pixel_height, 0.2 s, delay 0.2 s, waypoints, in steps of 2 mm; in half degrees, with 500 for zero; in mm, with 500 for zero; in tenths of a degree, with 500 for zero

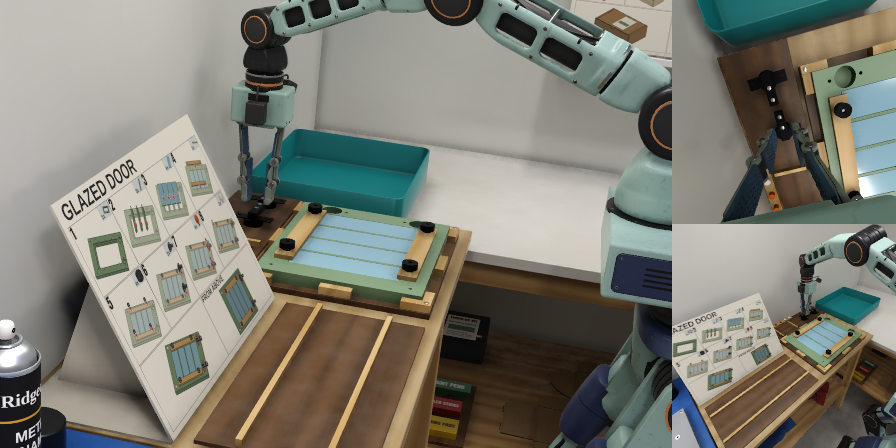R -77 627 1792, 1 100 -1, 98 -1 -22, 26. Base. Camera 1534, 3 35 93, 100 -9 0

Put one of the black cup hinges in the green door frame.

R256189453501499501500 B500500500
